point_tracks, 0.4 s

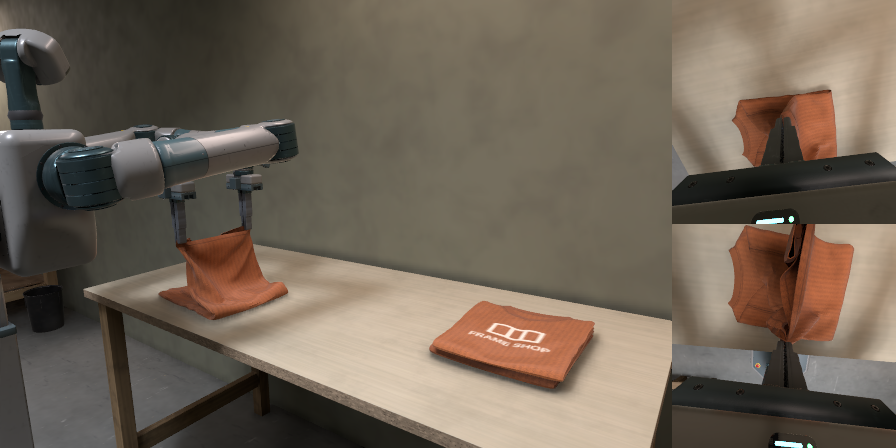R -446 43 1387, 3 98 19, 74 10 -66, 3. L -288 6 1556, 3 98 19, 74 11 -66, 2. Base. Camera 503, -3 -98 -19
0: (175.8, 196.4, 1.365)
1: (177.6, 237.3, 1.395)
2: (181.8, 238.3, 1.380)
10: (243.5, 187.8, 1.534)
11: (247.9, 225.2, 1.549)
12: (243.7, 224.4, 1.564)
base: (0.000, 0.000, 0.000)

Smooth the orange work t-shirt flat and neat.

0: (174.5, 205.1, 1.397)
1: (177.2, 245.2, 1.424)
2: (180.7, 246.0, 1.411)
10: (241.3, 196.0, 1.564)
11: (246.3, 232.7, 1.578)
12: (242.7, 232.1, 1.591)
